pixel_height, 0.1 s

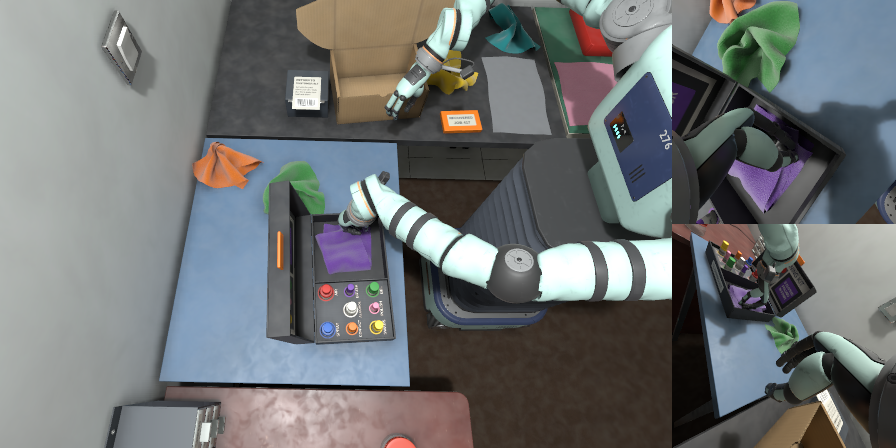R 172 708 596, -7 100 -5, -82 -8 -57, 26, tips 13 20 104, 17 59 105, 3 58 105. L 80 838 339, 46 88 -7, 87 -47 -15, 3, tips 13 -32 104, 18 -47 105, 3 -47 105. Base. Camera 870, 2 92 39, 100 -2 0

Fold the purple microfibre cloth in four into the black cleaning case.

R400111162500500500501t500500500i500500500m500500500 L360228028500500500501t500501501i500500500m500500500 B500500500
